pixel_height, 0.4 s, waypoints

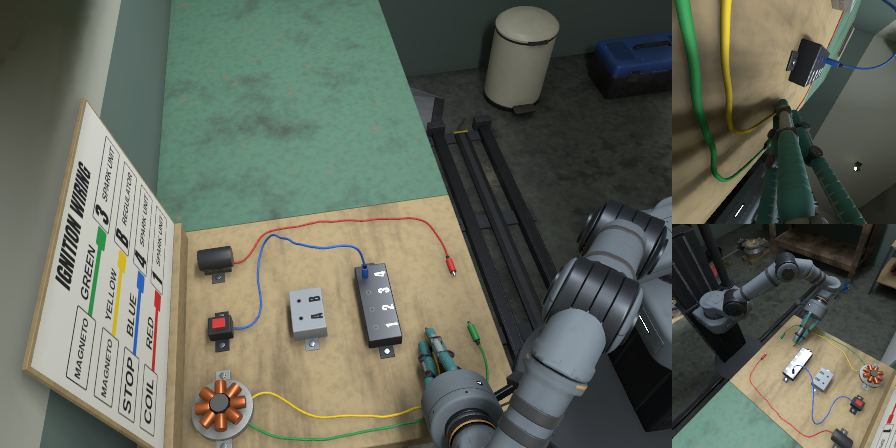R 111 851 434, -11 49 86, -89 -44 13, 14. Base. Camera 870, -4 78 63, 100 5 0

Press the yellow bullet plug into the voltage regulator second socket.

R429339028496503502486 B500500500
